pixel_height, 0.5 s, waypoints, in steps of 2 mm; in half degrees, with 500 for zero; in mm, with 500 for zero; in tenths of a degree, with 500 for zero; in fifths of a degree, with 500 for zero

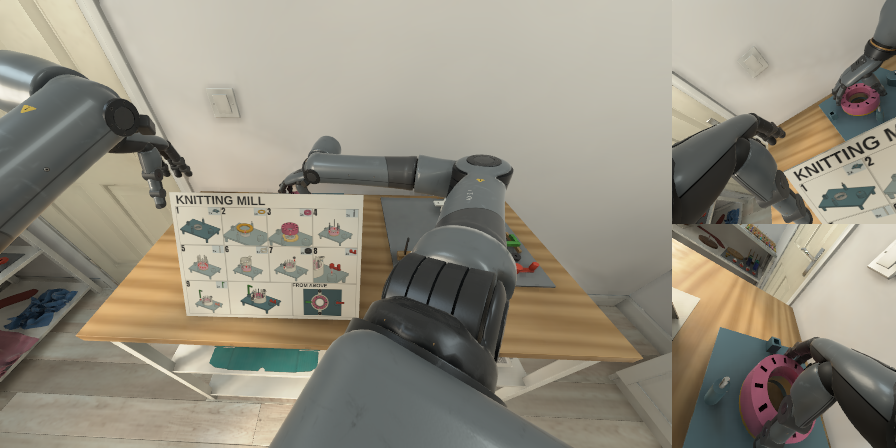R -128 448 603, -1 100 3, -86 -2 50, 96, tips 19 -15 121, 29 109 121, 6 111 123, -18 105 121. L -347 257 406, -1 100 0, 15 0 -99, 96, tips 17 13 122, 29 -106 123, 6 -107 125, -18 -107 121. Base. Head -58 42. Camera 1339, 0 67 74, 100 0 0

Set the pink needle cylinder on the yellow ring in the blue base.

R297201446500494500498t499525505i500489503m499487502r499494501 L171184541 B500500500
